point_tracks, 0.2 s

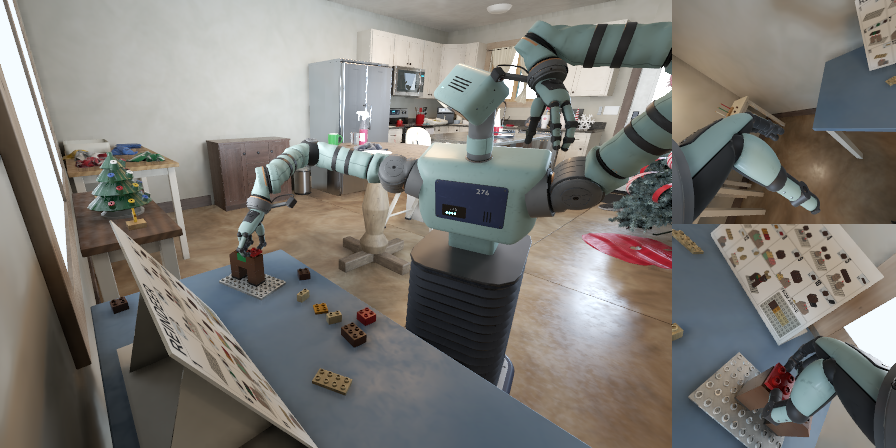R -216 80 830, 3 94 35, -52 31 -80, 17, tips 14 18 91, 14 58 91, 5 38 53. L 392 -156 600, 0 94 34, 2 -34 94, 81, tips 13 10 103, 18 -89 104, 3 -90 105. Base. Camera 1194, 0 -94 -34
0: (246.6, 209.7, 0.789)
1: (257.5, 250.7, 0.845)
2: (247.3, 256.1, 0.816)
3: (0.014, 0.018, 0.091)
4: (0.014, 0.058, 0.091)
5: (0.005, 0.038, 0.053)
10: (557.7, 70.6, 0.558)
11: (527.4, 138.2, 0.647)
12: (559.3, 143.5, 0.552)
13: (0.013, 0.010, 0.103)
14: (0.018, -0.089, 0.104)
15: (0.003, -0.090, 0.105)
base: (0.000, 0.000, 0.000)

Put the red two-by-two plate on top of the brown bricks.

0: (247.0, 210.9, 0.790)
1: (255.7, 252.8, 0.840)
2: (249.8, 256.0, 0.823)
3: (0.015, 0.031, 0.087)
4: (0.017, 0.043, 0.085)
5: (0.005, 0.038, 0.052)
